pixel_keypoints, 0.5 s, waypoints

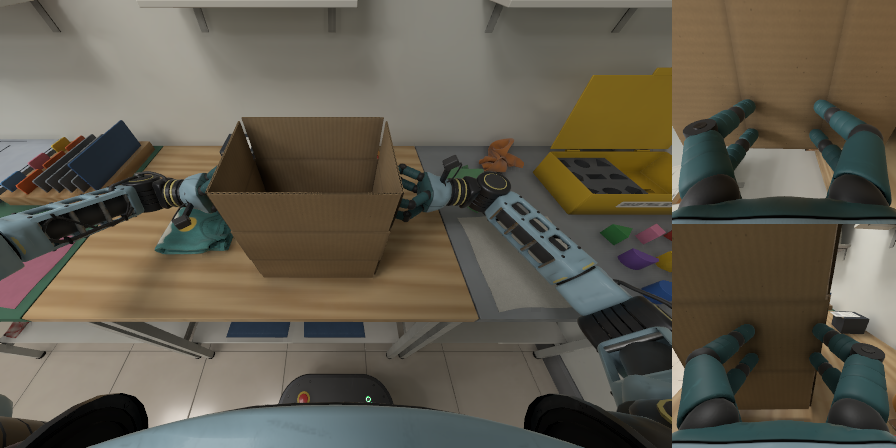R 106 -70 491, -100 0 0, 0 -81 58, 60, tips 18 -38 131, 19 38 131, -19 38 131, -19 -39 131. L -189 -66 489, 100 0 0, 0 59 81, 60, tips 19 39 131, 19 -38 131, -19 -38 131, -19 38 131. Base. Head 0 52. Camera 497, 0 -62 -79

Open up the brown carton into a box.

R601455522550475520545437524t500500500i500501500m500498500r500500500 L363456520422474514413437531t499498501i500499500m500500500r500499501 B500500500
